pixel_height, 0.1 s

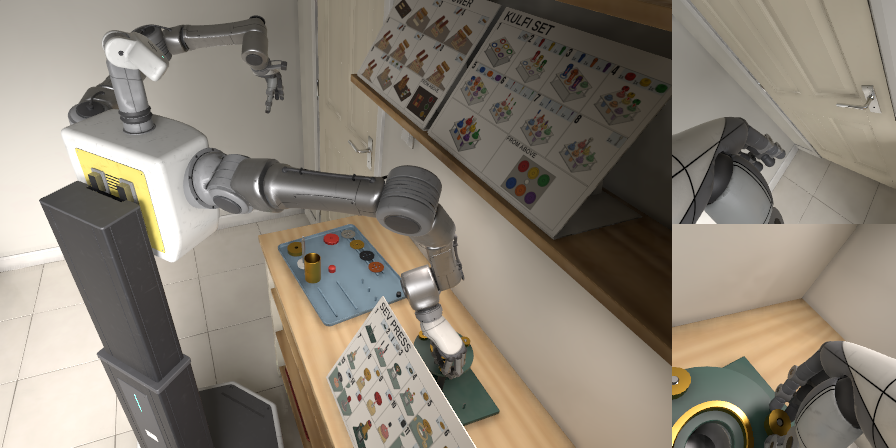R 278 965 722, 0 100 0, 60 0 -80, 21, tips 15 29 134, 26 67 136, 7 66 136, -11 43 71. L -206 595 1514, 0 100 0, -16 0 -99, 104, tips 9 10 133, 25 -112 135, 6 -113 135, -11 -113 131. Base. Camera 1083, 0 59 81, 100 -1 0

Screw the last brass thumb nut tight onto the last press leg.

R444364118500533500484t502517497i498496498m500496497r500500498 B500500500
